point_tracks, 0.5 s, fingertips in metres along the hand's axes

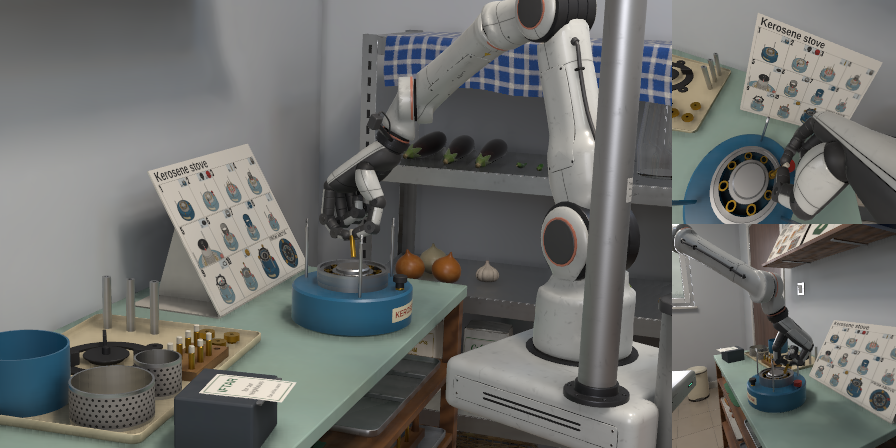R 32 33 2074, 2 100 -9, -80 7 59, 0, tips 25 53 154, 27 78 156, 9 64 89, -14 61 79, -31 59 72. Base. Camera 607, 2 -98 -21
0: (350.6, 177.5, 2.085)
1: (356.0, 240.2, 2.068)
2: (347.4, 240.8, 2.080)
3 thumb: (0.025, 0.053, 0.154)
4 index: (0.027, 0.078, 0.156)
5 middle: (0.009, 0.064, 0.089)
6 ring: (-0.014, 0.061, 0.079)
7 little: (-0.031, 0.059, 0.072)
base: (0.000, 0.000, 0.000)

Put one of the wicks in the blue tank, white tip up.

0: (350.0, 182.0, 2.090)
1: (355.2, 244.5, 2.072)
2: (346.7, 245.1, 2.084)
3 thumb: (0.026, 0.060, 0.151)
4 index: (0.028, 0.072, 0.153)
